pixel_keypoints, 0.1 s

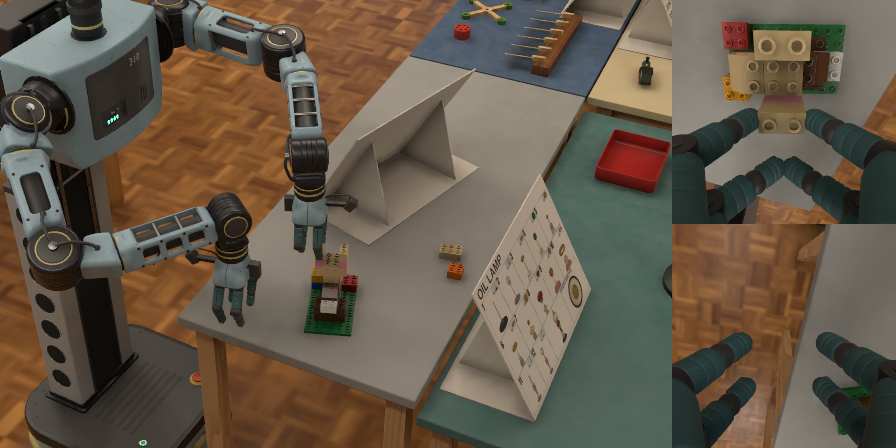R -191 161 1941, 0 79 61, 25 -59 77, 43, tips 19 -29 131, 19 30 131, -19 29 131, -19 -29 131. L -50 45 2012, 0 78 63, -10 62 -78, 27, tips 19 20 130, 19 -23 131, -19 -6 126, -19 6 126. Base. Camera 1429, 1 -79 -61

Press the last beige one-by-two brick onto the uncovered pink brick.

R396552500395642499406607501t500500500i500500500m500500500r500501499 L473455497473540496476514498t500503500i500498500m500498500r500502500 B500500500
